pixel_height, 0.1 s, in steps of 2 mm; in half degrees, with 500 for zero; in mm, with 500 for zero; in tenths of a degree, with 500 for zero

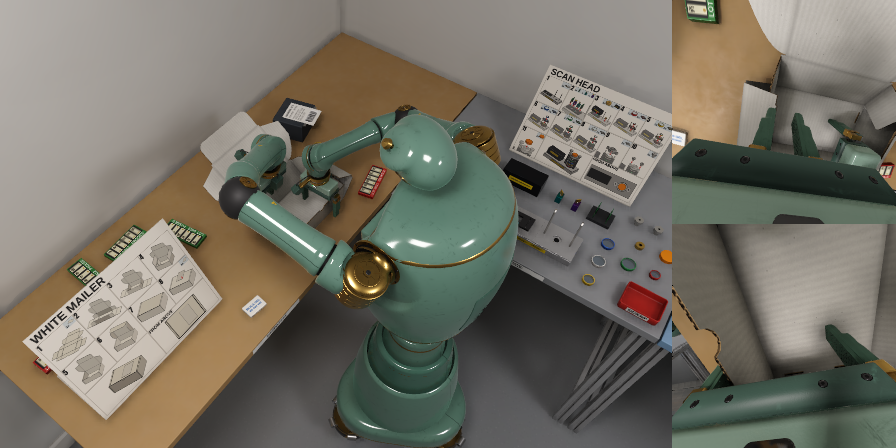R -45 1422 1122, 2 100 -2, -80 3 59, 110. L -199 1299 1062, -13 99 10, 60 0 80, 24. Base. Camera 2301, 0 81 59, 100 0 0

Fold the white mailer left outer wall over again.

R319204436500500499500 L265193501500500500500 B500500500
